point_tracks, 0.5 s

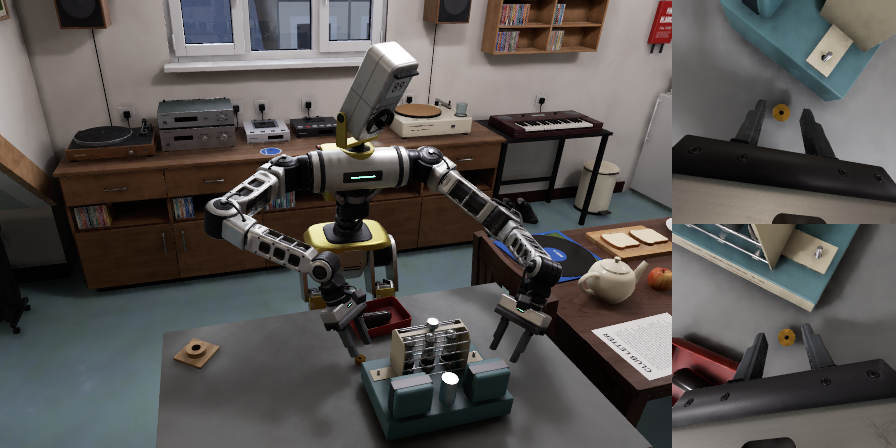R 56 288 1171, 40 91 15, -58 37 -73, 44. L 396 299 1164, -39 91 12, -64 -37 67, 44. Base. Camera 856, 1 -88 -47
0: (338.8, 299.9, 1.154)
1: (366.1, 337.3, 1.195)
2: (351.3, 352.3, 1.148)
10: (526.1, 304.6, 1.149)
11: (492.0, 342.9, 1.185)
12: (515.7, 357.5, 1.142)
base: (0.000, 0.000, 0.000)

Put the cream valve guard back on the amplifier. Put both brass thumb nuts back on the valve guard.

0: (338.4, 312.8, 1.171)
1: (364.9, 349.7, 1.211)
2: (351.3, 363.9, 1.167)
10: (523.3, 317.4, 1.166)
11: (490.5, 355.3, 1.200)
12: (512.3, 369.2, 1.160)
